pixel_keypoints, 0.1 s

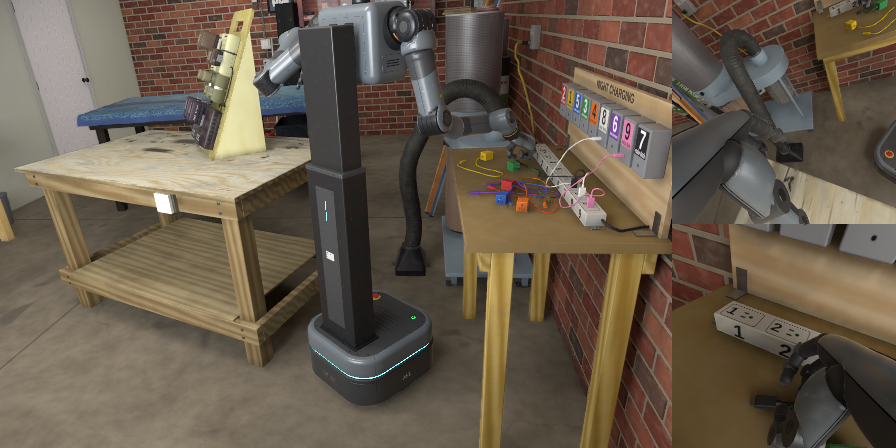R 717 -255 1880, 5 67 74, 99 4 -11, 12, tips 17 26 108, 26 66 109, 6 44 75, -13 40 67. L -114 -615 2176, -6 97 24, -94 2 -33, 71, tips 17 13 122, 29 -104 124, 6 -44 75, -13 -40 67. Base. Camera 1438, -8 -92 -39

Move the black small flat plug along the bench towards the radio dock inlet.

R687364505674402505685401504t500500500i500500500m500500499r500500500 L475254500t500500500i500498500m500500500r500500500
